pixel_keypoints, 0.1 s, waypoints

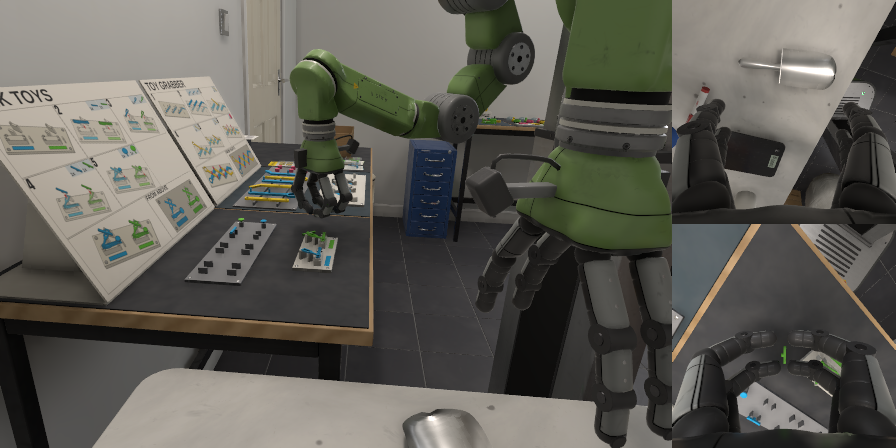R -28 -19 858, 1 92 38, 64 29 -72, 10, tips 18 -14 130, 18 12 129, -18 11 129, -18 -12 129. L 167 91 332, -4 94 34, -19 -34 92, 126, tips 18 74 147, 18 -74 147, -18 -74 147, -18 74 147. Base. Camera 1108, 4 -94 -34

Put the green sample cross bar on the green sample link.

R483394500481482498488487502t500502500i500499500m500499500r500501500 L757450499668609499799788498 B500500500
